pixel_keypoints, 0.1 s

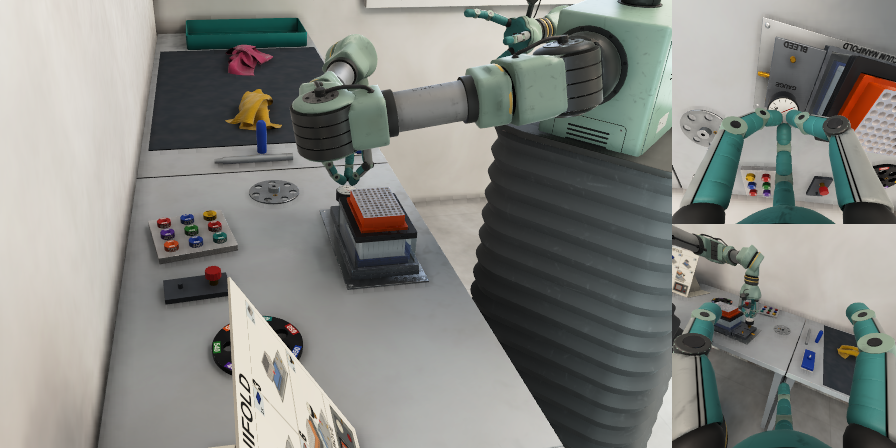R 340 -413 1518, -88 28 -38, -44 -17 88, 142, tips 0 -82 147, 71 41 147, -71 41 147. L 24 -93 1323, -2 87 50, 81 30 -50, 6, tips 0 11 145, 9 -5 145, -9 -5 145. Base. Camera 683, 2 -87 -50

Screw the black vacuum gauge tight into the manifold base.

R687216500670226500625233500 L512354505519438508502437501t500502501i503498502m498498502 B500500500
